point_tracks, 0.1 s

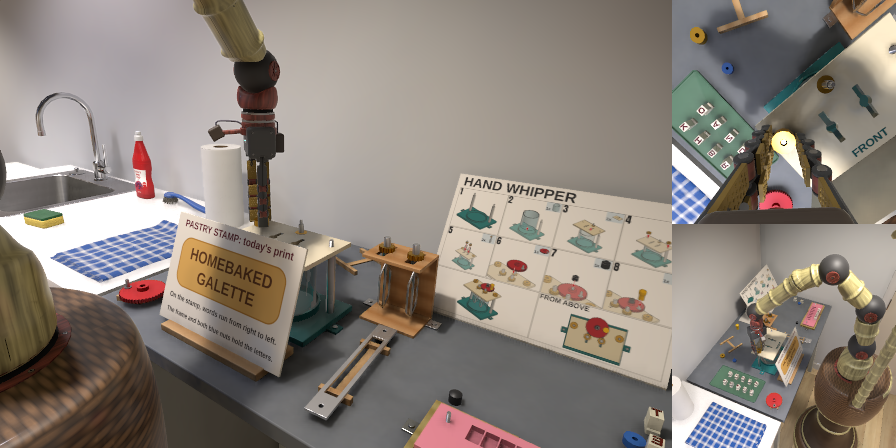R -153 -20 879, -2 95 32, 29 31 -90, 29. Base. Camera 448, 3 -94 -33
0: (258.5, 154.8, 0.841)
1: (258.9, 209.9, 0.901)
2: (262.1, 216.9, 0.857)
base: (0.000, 0.000, 0.000)

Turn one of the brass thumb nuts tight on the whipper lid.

0: (258.0, 154.6, 0.841)
1: (259.5, 210.2, 0.898)
2: (260.2, 216.1, 0.860)
